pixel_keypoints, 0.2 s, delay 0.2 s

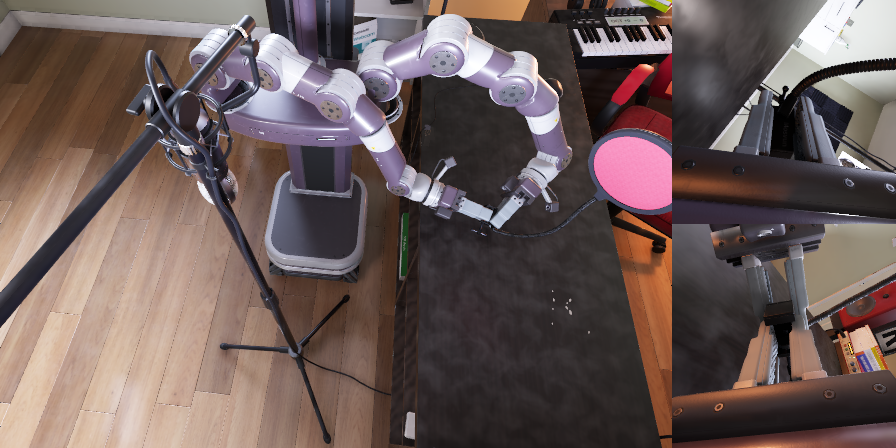R 371 -23 1025, 92 39 -2, -1 -4 -100, 17. L 397 -6 1024, -68 74 -2, -2 -4 -100, 24. Camera 1730, -1 -46 -89

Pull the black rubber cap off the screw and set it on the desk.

R602458500642486504649485496 L688443500658495512655496488
